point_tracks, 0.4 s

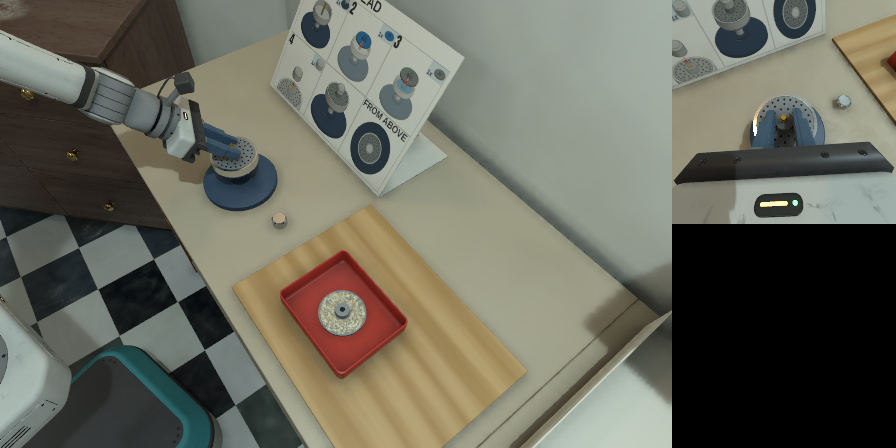R -196 -143 822, 68 22 70, 29 80 -53, 23. Camera 709, 1 -55 -83
0: (169.8, 121.8, 0.738)
1: (228.4, 138.4, 0.833)
2: (232.2, 154.4, 0.811)

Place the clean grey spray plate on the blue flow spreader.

0: (170.1, 122.5, 0.739)
1: (227.8, 135.7, 0.839)
2: (233.1, 158.5, 0.807)
